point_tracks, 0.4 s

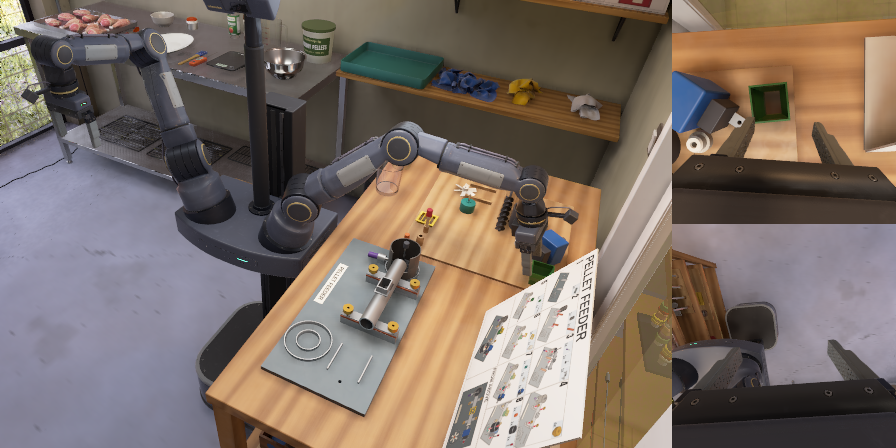R -675 -229 1293, -5 78 62, -90 -31 31, 110. L 496 93 1246, 21 83 52, -55 54 -64, 73. Base. Camera 910, 5 -78 -62
0: (64.5, 92.5, 1.218)
1: (96.4, 142.0, 1.273)
2: (60.0, 129.5, 1.313)
10: (530.8, 220.4, 1.184)
11: (525.5, 271.0, 1.216)
12: (536.5, 249.4, 1.276)
base: (0.000, 0.000, 0.000)

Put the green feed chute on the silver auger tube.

0: (64.6, 92.4, 1.218)
1: (96.4, 142.0, 1.273)
2: (60.0, 129.5, 1.313)
10: (539.8, 219.5, 1.196)
11: (539.0, 270.2, 1.223)
12: (542.3, 247.9, 1.291)
